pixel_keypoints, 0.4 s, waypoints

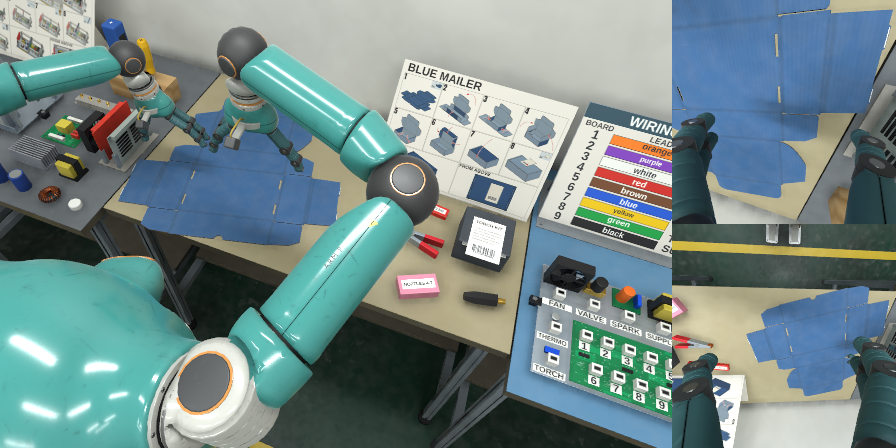R -147 -129 860, -7 48 88, -96 -28 8, 126, tips 0 -82 142, 12 81 143, -12 81 143. L -401 -212 1150, 13 55 82, -98 -8 21, 126, tips 0 82 142, 12 -81 143, -12 -81 143. Base. Camera 1734, 5 -59 -80

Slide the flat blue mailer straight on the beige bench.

R430345605466408604400384593t500511504i500485504m500485504 L327334571323383562371383570t500488504i500514504m500515504 B500500500
